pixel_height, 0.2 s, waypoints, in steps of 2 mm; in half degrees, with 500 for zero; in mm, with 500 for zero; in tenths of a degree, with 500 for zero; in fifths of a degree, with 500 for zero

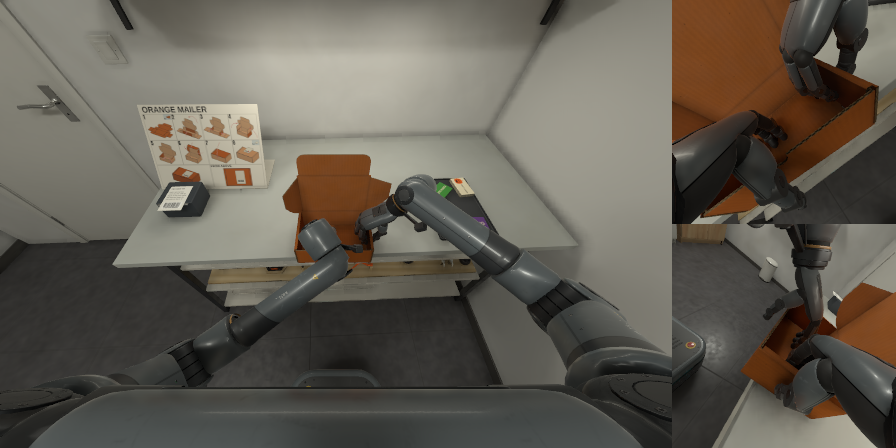R 108 585 398, 3 100 0, -100 3 0, 4, tips 18 41 121, 25 61 124, 6 61 124, -14 63 120. L -22 601 356, 0 99 -10, 0 -10 -99, 77, tips 16 0 124, 28 -94 125, 6 -92 125, -17 -93 121. Base. Head 0 52. Camera 1445, 0 79 62, 100 0 0

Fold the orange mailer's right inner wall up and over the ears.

R369239428500500489496t503522490i499485494m500491496r500499500 L327256415495500500497t500499500i500500500m500506502r500500500 B500500500 E497496
